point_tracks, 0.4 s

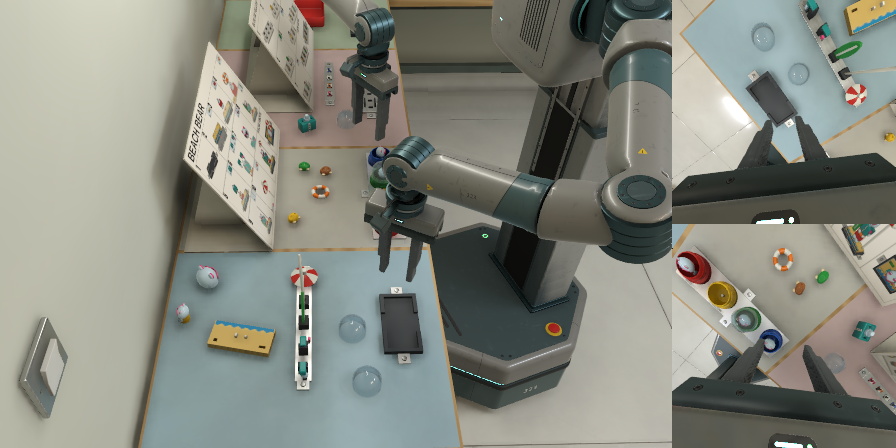R 78 -234 1561, -1 70 71, -63 -56 54, 72. L 115 84 1219, -1 69 72, -90 -32 30, 42. Base. Camera 1061, 1 -69 -72
0: (370.2, 82.6, 1.476)
1: (380.4, 134.6, 1.537)
2: (355.3, 116.3, 1.586)
10: (401.9, 223.3, 1.132)
11: (381.3, 262.0, 1.228)
12: (412.2, 273.3, 1.210)
base: (0.000, 0.000, 0.000)

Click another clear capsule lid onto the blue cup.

0: (351.0, 58.2, 1.561)
1: (361.4, 108.4, 1.622)
2: (338.2, 91.6, 1.671)
10: (402.0, 223.4, 1.132)
11: (381.4, 262.2, 1.228)
12: (412.2, 273.5, 1.210)
